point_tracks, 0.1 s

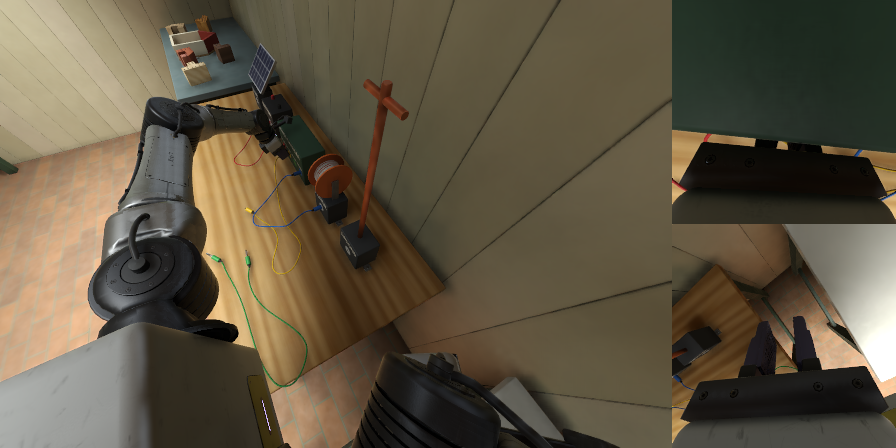R 135 214 269, 48 47 75, 2 84 -54, 23. L -216 -288 919, 35 34 87, 47 74 -48, 13. Base. Head 63 57. Camera 678, 0 -54 -84
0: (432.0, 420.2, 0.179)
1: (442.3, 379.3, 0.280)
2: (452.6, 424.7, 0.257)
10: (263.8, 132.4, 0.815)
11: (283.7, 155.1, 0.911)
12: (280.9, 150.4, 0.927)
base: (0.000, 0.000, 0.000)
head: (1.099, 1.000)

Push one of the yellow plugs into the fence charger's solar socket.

0: (434.3, 416.7, 0.180)
1: (444.0, 376.8, 0.281)
2: (454.4, 421.9, 0.258)
10: (267.0, 130.6, 0.814)
11: (286.9, 151.7, 0.914)
12: (285.1, 148.9, 0.923)
